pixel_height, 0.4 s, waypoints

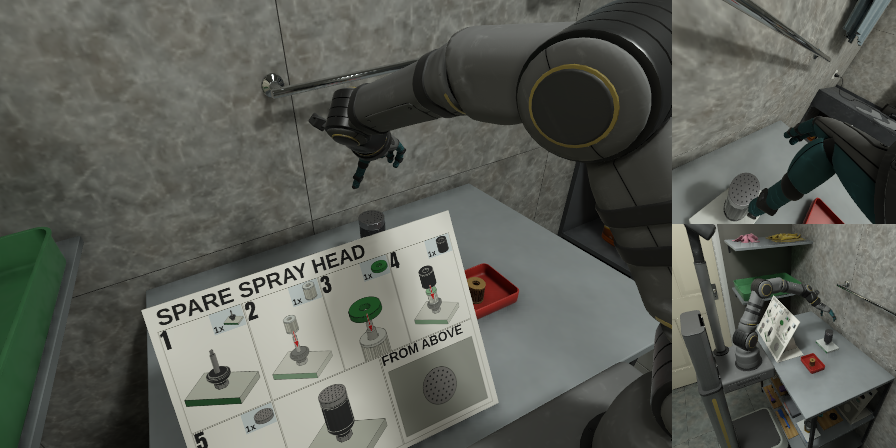R 39 331 665, -19 92 35, 75 -10 66, 81, tips 13 -11 103, 18 89 104, 3 89 106. Base. Camera 575, -6 55 83, 99 10 0

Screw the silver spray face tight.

R375167254504501501500t500501500i500500500m500499500 B500500500
